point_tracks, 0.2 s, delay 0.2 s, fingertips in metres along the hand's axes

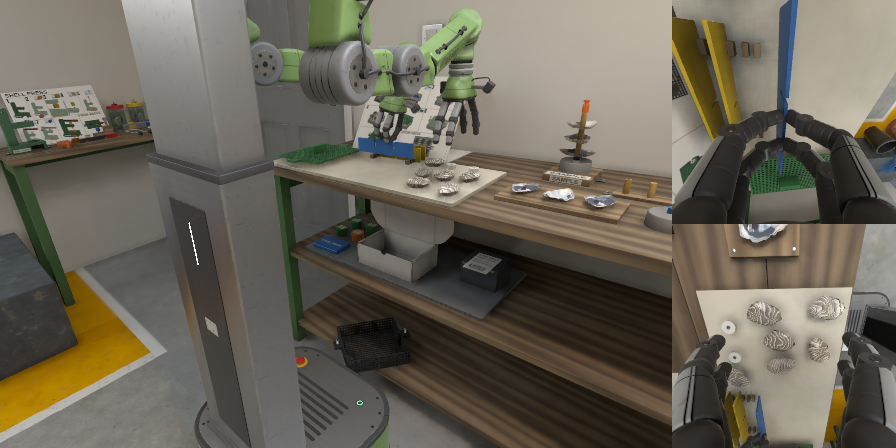R 323 -239 1083, 6 91 40, -69 33 -65, 126, tips 18 -74 147, 18 74 147, -18 74 147, -18 -74 147. L 160 -281 1335, -22 87 45, -65 21 -73, 0, tips 19 7 145, 18 -6 145, -18 -5 144, -18 4 145. Base. Camera 1180, -6 -92 -40
0: (458.8, 86.4, 1.035)
1: (468.8, 128.7, 1.130)
2: (441.7, 138.7, 1.036)
3 thumb: (0.018, -0.074, 0.147)
4 index: (0.018, 0.074, 0.147)
5 middle: (-0.018, 0.074, 0.147)
6 ring: (-0.018, -0.074, 0.147)
10: (393.9, 101.1, 1.282)
11: (381.9, 137.8, 1.328)
12: (385.3, 137.4, 1.343)
13 thumb: (0.019, 0.007, 0.145)
14 index: (0.018, -0.006, 0.145)
15 middle: (-0.018, -0.005, 0.144)
16 ring: (-0.018, 0.004, 0.145)
base: (0.000, 0.000, 0.000)

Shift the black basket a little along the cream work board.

0: (458.8, 86.4, 1.035)
1: (468.7, 128.7, 1.130)
2: (441.6, 138.7, 1.036)
10: (399.0, 102.6, 1.306)
11: (386.8, 138.4, 1.353)
12: (390.2, 138.1, 1.367)
13 thumb: (0.018, -0.019, 0.128)
14 index: (0.018, 0.030, 0.119)
15 middle: (-0.018, 0.029, 0.120)
16 ring: (-0.018, -0.031, 0.119)
